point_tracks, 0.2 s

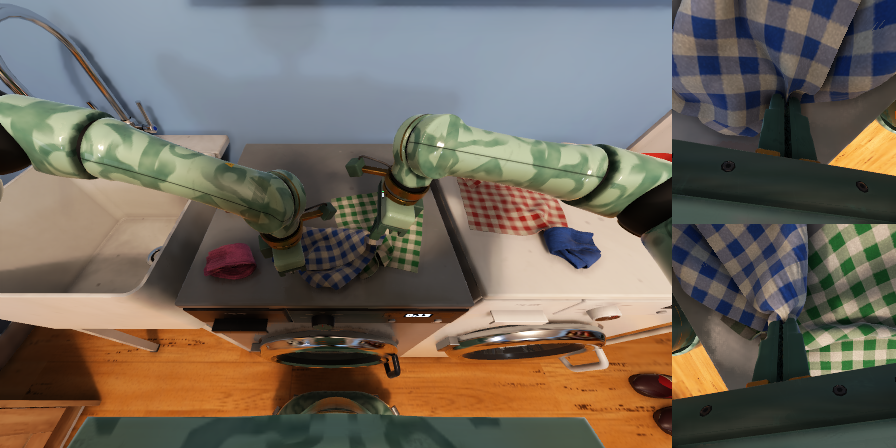R 82 18 464, -20 59 78, 13 -78 62, 2. L -90 84 482, -1 56 83, 28 80 -54, 2. Base. Head 0 52. Camera 1296, 0 -62 -78
0: (399.3, 191.0, 0.370)
1: (374.4, 235.8, 0.457)
2: (374.7, 227.4, 0.471)
10: (283.1, 233.0, 0.383)
11: (294.2, 266.9, 0.476)
12: (292.3, 257.6, 0.488)
base: (0.000, 0.000, 0.000)
head: (0.001, 0.902)

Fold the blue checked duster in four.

0: (401.1, 187.9, 0.367)
1: (375.7, 233.4, 0.454)
2: (375.9, 225.4, 0.467)
10: (280.1, 229.3, 0.379)
11: (292.6, 264.6, 0.472)
12: (291.0, 256.4, 0.483)
head: (0.004, 0.902)
